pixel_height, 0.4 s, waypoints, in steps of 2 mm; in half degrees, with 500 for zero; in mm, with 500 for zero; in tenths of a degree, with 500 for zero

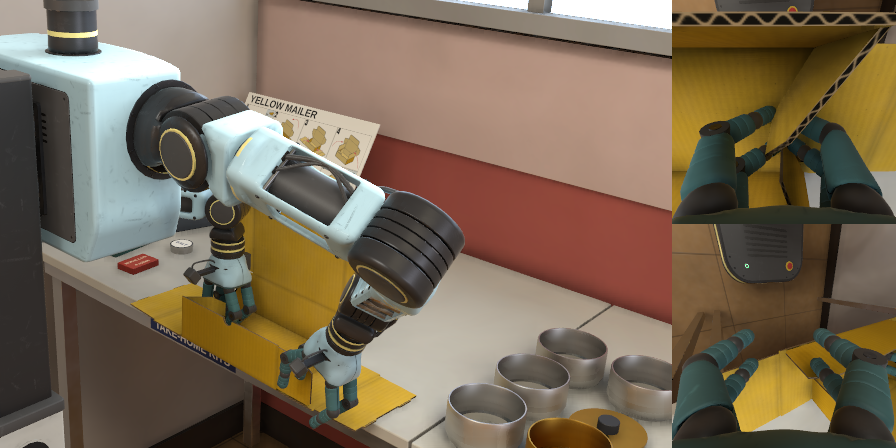R -2 697 1147, -34 88 32, -65 -47 60, 60, tips 18 -38 131, 19 38 131, -19 38 131, -19 -38 131. L -157 727 1433, 0 100 -1, -73 1 69, 0, tips 19 0 127, 19 -15 127, -19 -6 125, -19 9 127. Base. Camera 1520, 2 35 94, 100 -6 0

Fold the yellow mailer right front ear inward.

R323376411500500500501t500501500i500501500m500501500r500500500 L226327392501499500500t503486493i499511497m500513493r500488495
